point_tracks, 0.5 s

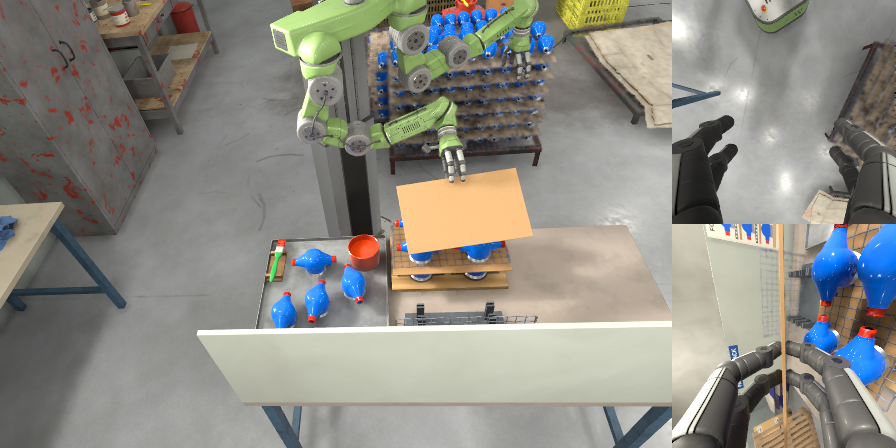R 393 -145 1510, 12 96 -27, 7 26 96, 0, tips 18 -6 146, 18 7 146, -18 6 145, -18 -7 145. L 740 -641 1919, 12 68 72, -20 -69 69, 111, tips 18 64 147, 18 -64 146, -18 -64 147, -18 64 147. Base. Camera 1396, -12 -68 -73
0: (448.8, 144.8, 1.543)
1: (456.2, 177.2, 1.500)
2: (455.1, 179.4, 1.520)
3: (0.018, -0.006, 0.146)
4: (0.018, 0.007, 0.146)
5: (-0.018, 0.006, 0.145)
6: (-0.018, -0.007, 0.145)
10: (518.6, 40.0, 1.832)
11: (506.6, 60.8, 1.964)
12: (521.5, 75.6, 1.873)
13: (0.018, 0.064, 0.147)
14: (0.018, -0.064, 0.146)
15: (-0.018, -0.064, 0.147)
16: (-0.018, 0.064, 0.147)
base: (0.000, 0.000, 0.000)

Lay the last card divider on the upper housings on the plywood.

0: (442.7, 166.3, 1.652)
1: (447.5, 190.1, 1.573)
2: (447.1, 193.9, 1.589)
3: (0.018, 0.026, 0.123)
4: (0.018, -0.039, 0.106)
5: (-0.018, -0.035, 0.114)
6: (-0.018, 0.034, 0.115)
10: (518.6, 40.0, 1.832)
11: (506.6, 60.8, 1.964)
12: (521.6, 75.6, 1.873)
